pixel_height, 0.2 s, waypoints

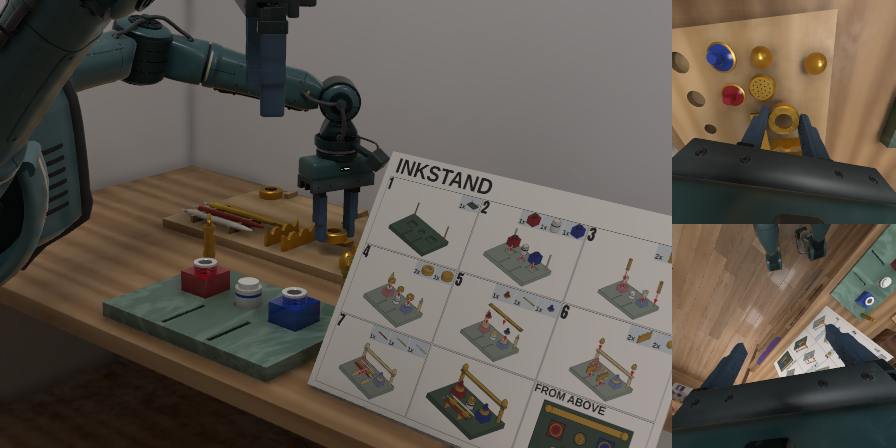R -60 212 1020, 0 100 0, -17 0 98, 110. L 14 561 1644, 0 100 1, -85 0 -53, 41. Base. Camera 613, 1 32 95, 100 -3 0

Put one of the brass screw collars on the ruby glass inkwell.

R263088401 L312225069500504500490
